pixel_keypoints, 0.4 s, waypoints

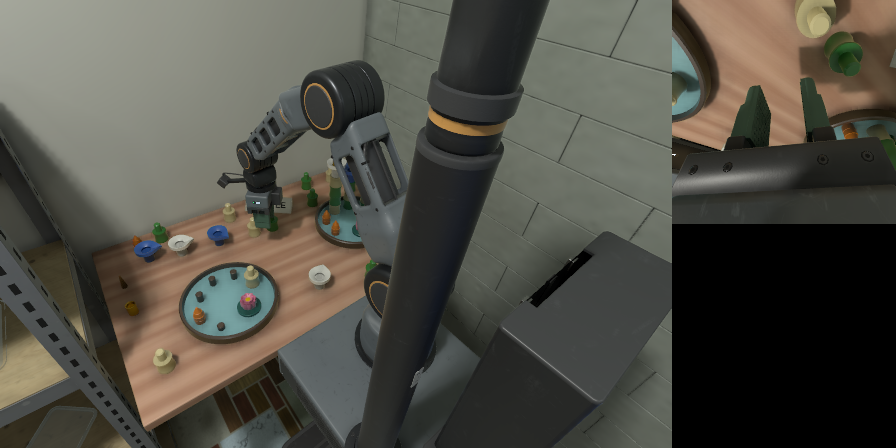R -184 -15 954, -4 76 65, 8 -65 76, 32. Base. Camera 704, 4 -76 -65

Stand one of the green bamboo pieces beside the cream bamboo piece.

R431418567433482563436465561 B500500500
